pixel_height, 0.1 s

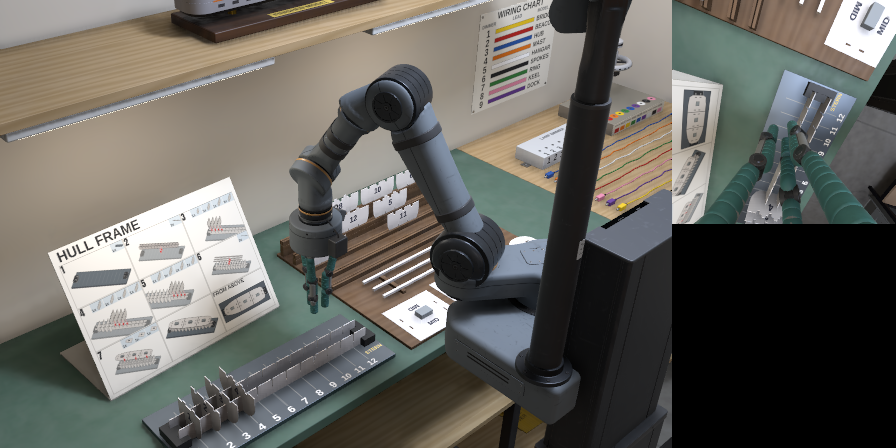R -32 1017 1348, 0 100 0, 97 0 24, 18. Base. Camera 1125, 0 53 85, 100 -1 0

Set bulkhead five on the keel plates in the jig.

R332287108501516499499 B500500500
